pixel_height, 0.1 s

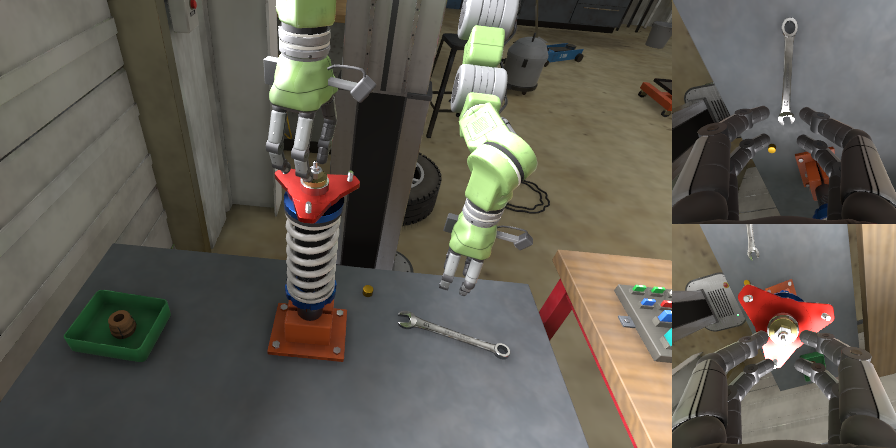R -26 315 500, 0 100 0, -37 0 -93, 34, tips 18 -24 147, 18 25 147, -18 20 146, -18 -20 146. L 262 561 515, 0 100 1, -35 1 -94, 33, tips 18 24 146, 18 -24 147, -18 -24 146, -18 24 146. Base. Camera 726, 4 65 76, 100 -6 0

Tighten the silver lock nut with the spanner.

R306147432499498499501t500500500i500501500m500503500r500496500 L464300114499500500500t500500500m500499500r500500500 B500500500
